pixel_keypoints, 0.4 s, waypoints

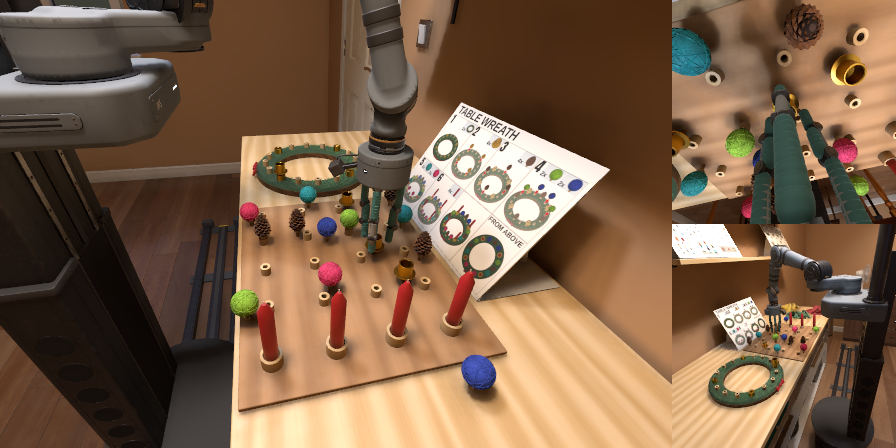R 84 29 675, -3 83 56, 66 43 -61, 46. Base. Camera 457, 3 -83 -56

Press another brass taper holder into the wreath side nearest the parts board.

R544444499531511488545524511
